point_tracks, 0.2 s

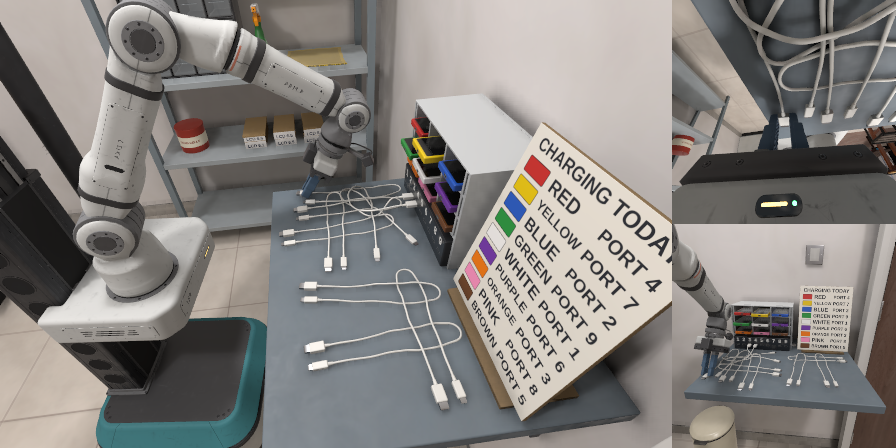R -70 -84 846, -45 66 60, -2 66 -75, 15. Camera 508, -5 -75 -66
0: (328.0, 149.7, 0.774)
1: (307.0, 184.5, 0.859)
2: (305.8, 192.9, 0.833)

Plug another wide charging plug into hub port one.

0: (327.5, 145.2, 0.767)
1: (306.3, 182.3, 0.847)
2: (305.6, 187.1, 0.832)
